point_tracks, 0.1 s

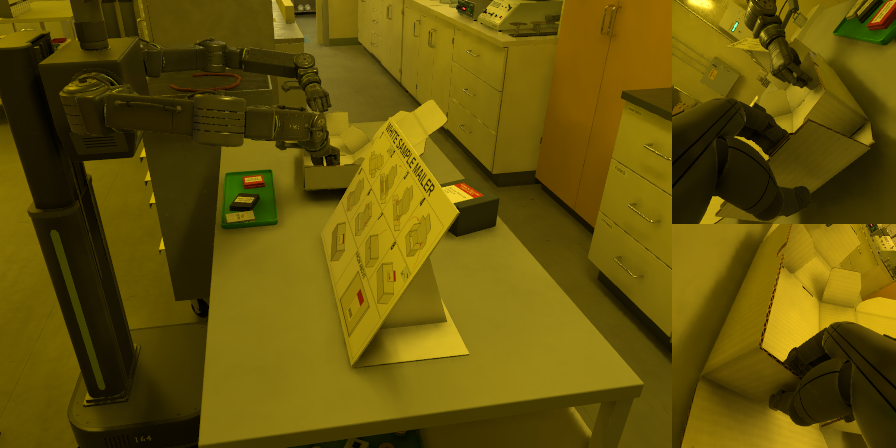R -29 -118 1422, 15 88 46, 23 -48 85, 0, tips 11 36 103, 20 43 104, 4 48 104, -8 36 47, -18 35 43. L -51 -313 1670, 26 95 15, -15 -12 98, 28, tips 12 -19 104, 20 -59 105, 6 -59 105, -8 -34 56, -18 -33 50. Base. Camera 621, -2 -87 -49
0: (316.0, 133.2, 1.367)
1: (322.7, 179.0, 1.413)
2: (324.5, 175.8, 1.430)
3: (0.011, 0.036, 0.103)
4: (0.020, 0.043, 0.104)
5: (0.004, 0.048, 0.104)
6: (-0.008, 0.036, 0.047)
7: (-0.018, 0.035, 0.043)
10: (307.6, 80.8, 1.651)
11: (317.4, 120.5, 1.693)
12: (319.3, 119.4, 1.646)
13: (0.012, -0.019, 0.104)
14: (0.020, -0.059, 0.105)
15: (0.006, -0.059, 0.105)
16: (-0.008, -0.034, 0.056)
17: (-0.018, -0.033, 0.050)
base: (0.000, 0.000, 0.000)

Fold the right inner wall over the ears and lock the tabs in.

0: (316.4, 134.9, 1.370)
1: (322.8, 180.6, 1.416)
2: (324.7, 177.5, 1.433)
3: (0.021, 0.074, 0.076)
4: (0.015, 0.026, 0.094)
5: (0.004, 0.029, 0.093)
6: (-0.009, 0.035, 0.047)
10: (307.8, 80.8, 1.652)
11: (317.8, 120.4, 1.689)
12: (319.3, 119.5, 1.652)
13: (0.012, -0.024, 0.104)
14: (0.020, -0.054, 0.105)
15: (0.006, -0.053, 0.105)
17: (-0.017, -0.033, 0.050)
